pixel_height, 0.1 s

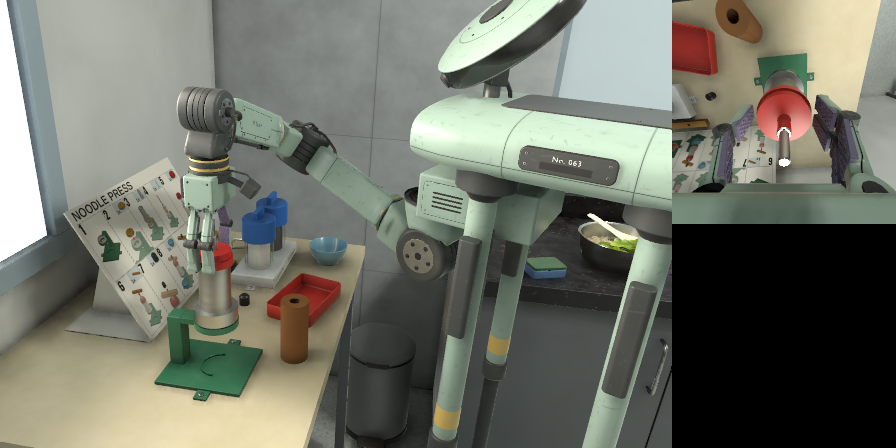R -194 403 841, 0 100 0, -26 0 -96, 76. Base. Camera 644, 2 37 93, 100 -4 0

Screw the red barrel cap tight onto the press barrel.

R213252241500476500479
